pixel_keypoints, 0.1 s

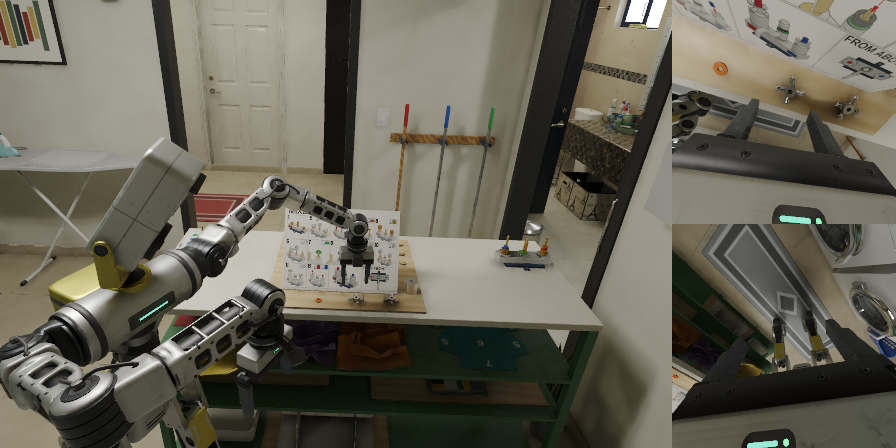R -133 319 848, -3 90 44, -48 38 -79, 110. L 64 190 1483, -3 90 44, 100 0 9, 67. Base. Camera 927, 3 -90 -44

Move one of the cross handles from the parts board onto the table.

R429670500 L523536506533581506508582506 B500500500
